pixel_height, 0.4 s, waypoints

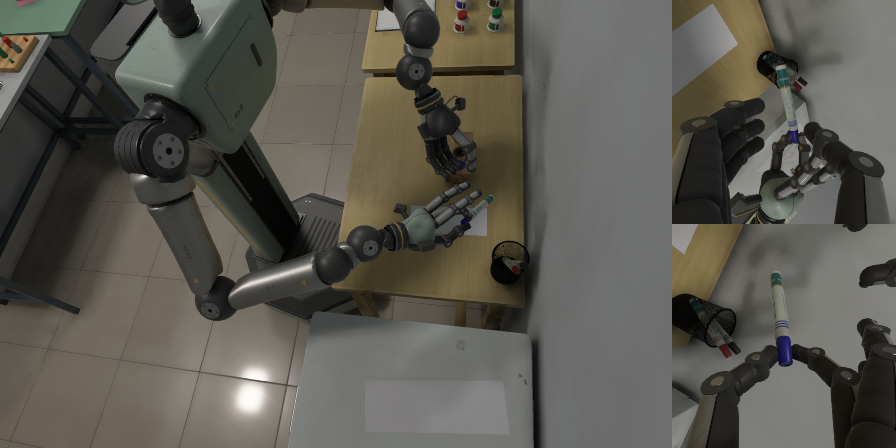R 102 937 456, 91 30 28, 15 -88 45, 8, tips 0 -13 144, 23 78 145, 0 13 146, -23 86 142. L 106 907 580, 36 70 -62, 60 -68 -41, 40, tips 0 30 145, 23 -28 147, 0 -28 147, -23 -28 147. Base. Camera 1180, -17 88 45, 98 19 0

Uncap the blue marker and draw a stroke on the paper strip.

R446206248521517480492t500512495i500500500m500480491r500501500 L460166271503504493501t500500500i500499499m500499499r500499499 B500500500
